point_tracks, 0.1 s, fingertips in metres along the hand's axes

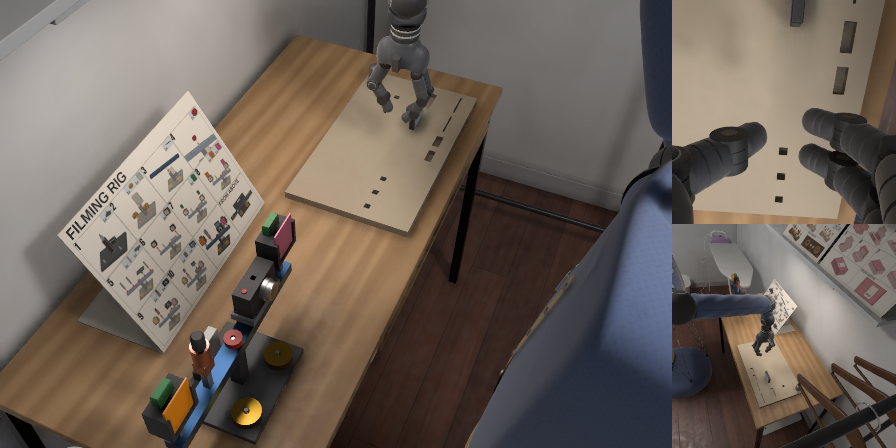R 137 -256 1600, -1 69 72, 92 29 -27, 25, tips 0 -25 176, 15 23 178, -15 23 178. Base. Camera 1156, 0 -68 -73
0: (401.8, 59.4, 1.513)
1: (388.0, 103.5, 1.606)
2: (407.6, 108.7, 1.594)
3 thumb: (0.000, -0.025, 0.176)
4 index: (0.015, 0.023, 0.178)
5 middle: (-0.015, 0.023, 0.178)
base: (0.000, 0.000, 0.000)

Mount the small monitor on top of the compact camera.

0: (410.8, 53.4, 1.553)
1: (396.8, 96.4, 1.647)
2: (416.1, 101.5, 1.635)
3 thumb: (0.000, -0.025, 0.177)
